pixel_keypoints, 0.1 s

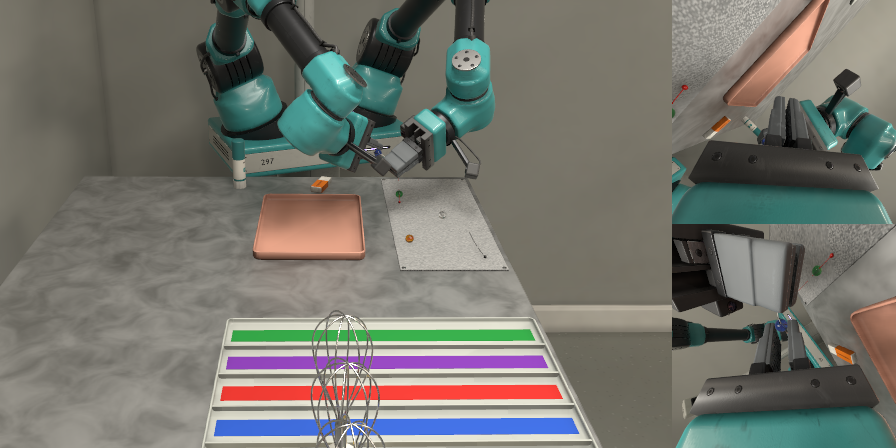R 60 -135 1425, 55 14 83, -38 92 9, 13. L 104 -105 1389, -75 61 -24, -13 -50 -86, 3. Camera 559, 1 -91 -41

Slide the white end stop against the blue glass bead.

R496365500534380500529395500 L601347511554401509555410505
